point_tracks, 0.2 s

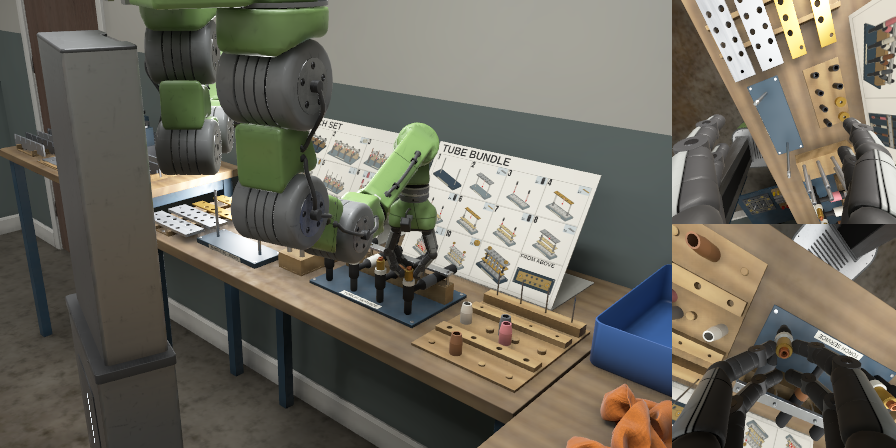R 152 89 1382, 0 94 35, -97 -9 24, 14, tips 18 -14 147, 18 15 147, -18 8 144, -18 -9 144. L -255 -159 1717, 0 93 36, 92 -14 37, 126, tips 18 74 147, 18 -74 147, -18 -74 147, -18 74 147. Base. Camera 1529, 0 -93 -35
0: (412.0, 211.2, 1.339)
1: (418.1, 267.8, 1.378)
2: (401.6, 266.1, 1.386)
3: (0.018, -0.014, 0.147)
4: (0.018, 0.015, 0.147)
5: (-0.018, 0.008, 0.144)
6: (-0.018, -0.009, 0.144)
10: (230.8, 112.7, 1.674)
11: (261.3, 156.9, 1.743)
12: (204.8, 163.2, 1.690)
13: (0.018, 0.074, 0.147)
14: (0.018, -0.074, 0.147)
15: (-0.018, -0.074, 0.147)
16: (-0.018, 0.074, 0.147)
base: (0.000, 0.000, 0.000)

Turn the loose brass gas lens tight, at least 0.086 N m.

0: (416.3, 211.8, 1.335)
1: (417.7, 269.3, 1.370)
2: (410.1, 266.3, 1.384)
3: (0.018, -0.012, 0.146)
4: (0.018, 0.012, 0.146)
5: (-0.018, 0.011, 0.145)
6: (-0.018, -0.012, 0.145)
